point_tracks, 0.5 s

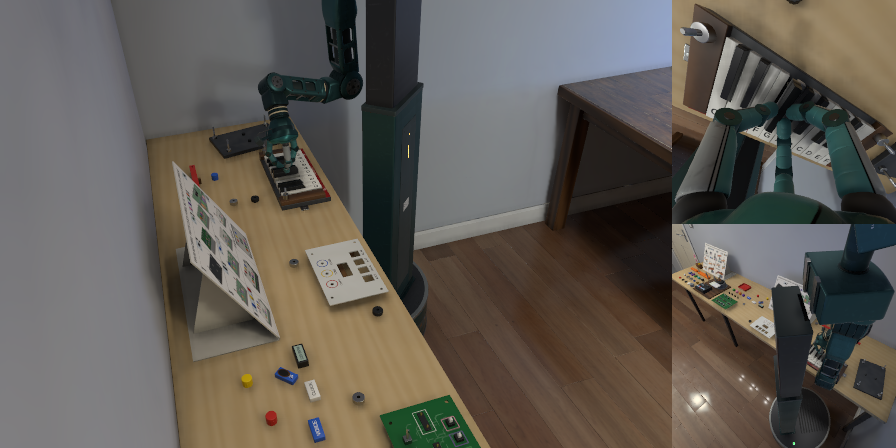R -157 -179 1793, 5 83 56, -32 -52 79, 10, tips 0 -17 152, 10 6 150, -10 6 150. Base. Camera 954, -3 -82 -58
0: (280.3, 129.2, 1.725)
1: (285.4, 167.1, 1.781)
2: (282.9, 162.8, 1.805)
3: (0.000, -0.017, 0.152)
4: (0.010, 0.006, 0.150)
5: (-0.010, 0.006, 0.150)
base: (0.000, 0.000, 0.000)

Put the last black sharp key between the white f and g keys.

0: (281.3, 131.2, 1.729)
1: (285.7, 168.4, 1.788)
2: (284.2, 165.5, 1.804)
3: (0.000, -0.008, 0.149)
4: (0.004, 0.002, 0.146)
5: (-0.003, 0.002, 0.146)
